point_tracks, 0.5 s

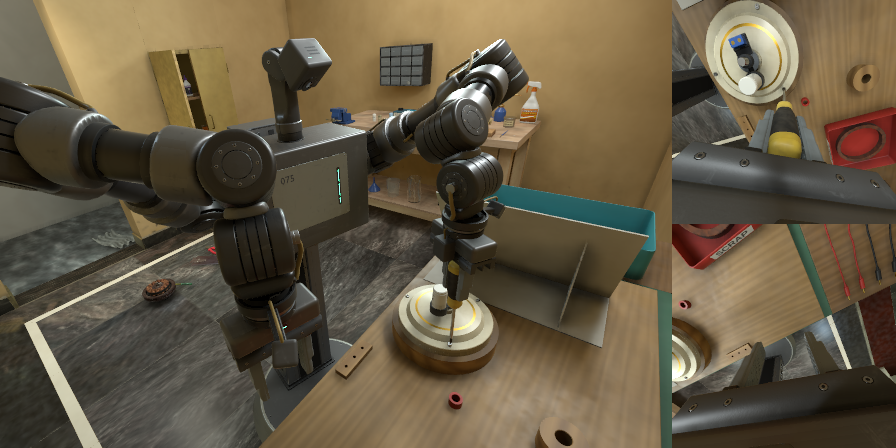R -69 206 442, 8 88 47, -82 32 -47, 56. L 218 115 593, 8 87 48, 33 43 -84, 29. Base. Camera 634, -7 -87 -48
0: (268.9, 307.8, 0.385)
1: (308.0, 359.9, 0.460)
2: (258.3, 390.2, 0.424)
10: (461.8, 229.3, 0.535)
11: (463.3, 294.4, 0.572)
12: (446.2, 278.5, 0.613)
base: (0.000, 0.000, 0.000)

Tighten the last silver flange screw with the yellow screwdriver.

0: (268.7, 307.8, 0.385)
1: (307.8, 359.8, 0.460)
2: (258.1, 390.2, 0.424)
10: (465.3, 231.4, 0.533)
11: (463.3, 288.2, 0.590)
12: (451.9, 288.0, 0.592)
